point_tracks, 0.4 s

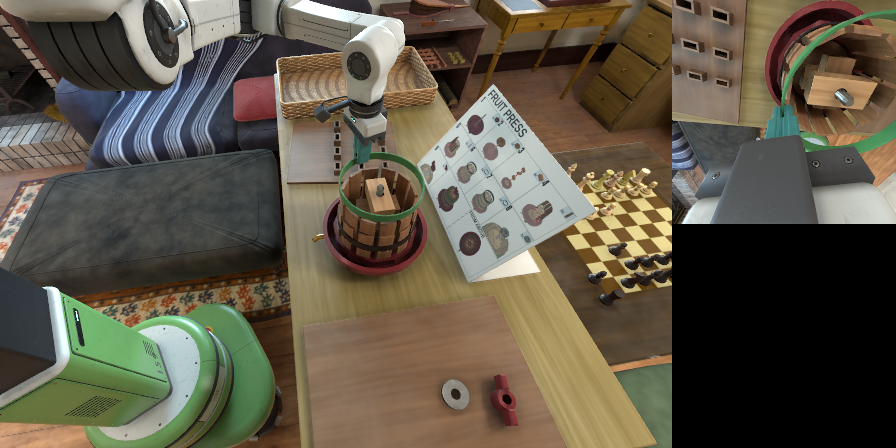R 59 -156 699, 1 57 82, 44 74 -52, 3. Base. Camera 705, -1 -57 -82
0: (363.9, 109.7, 0.600)
1: (358.1, 152.2, 0.705)
2: (363.0, 158.5, 0.693)
base: (0.000, 0.000, 0.000)

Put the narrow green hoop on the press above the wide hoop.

0: (362.8, 117.9, 0.617)
1: (358.2, 159.3, 0.720)
2: (362.2, 164.6, 0.709)
